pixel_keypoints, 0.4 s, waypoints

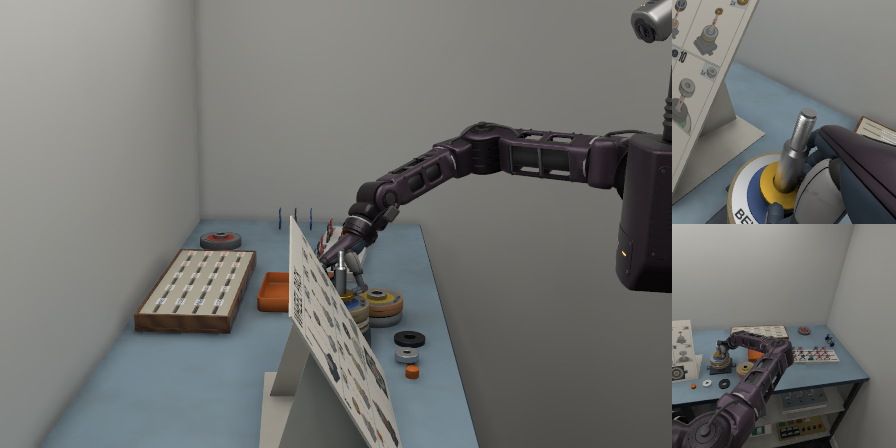R 9 129 1446, 12 97 -20, -96 6 -28, 24, tips 13 15 90, 13 65 91, 5 37 58, -8 34 52, -17 33 47. Base. Camera 1492, 2 -96 -26

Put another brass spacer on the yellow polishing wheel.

R497460490513560488497562491t500507498i501491498m500500497r500500497l500500498 B500501500
